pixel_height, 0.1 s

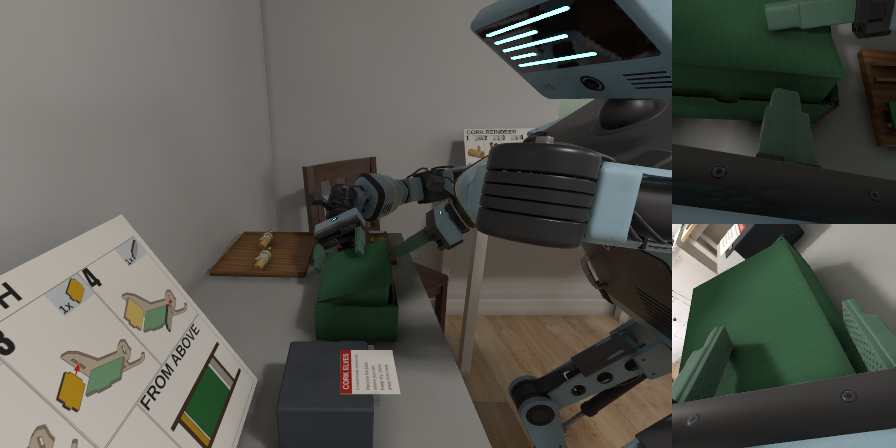R 0 311 675, -5 33 -94, -87 46 20, 90. L 129 289 662, -77 61 18, 22 -1 98, 0. Base. Camera 396, -1 33 94, 100 2 0

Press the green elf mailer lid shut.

R338258081502498505499 L406242124504501501500 B500500500
